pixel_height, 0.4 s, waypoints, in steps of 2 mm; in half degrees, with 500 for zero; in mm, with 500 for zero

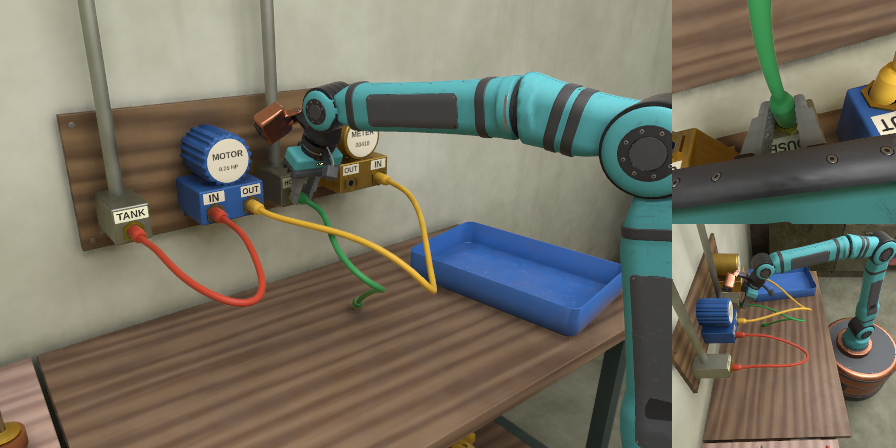R -77 377 1120, -30 90 33, -81 -5 -58, 23. Camera 1392, 0 37 93, 100 1 0

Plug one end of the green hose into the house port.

R301195507499500499523
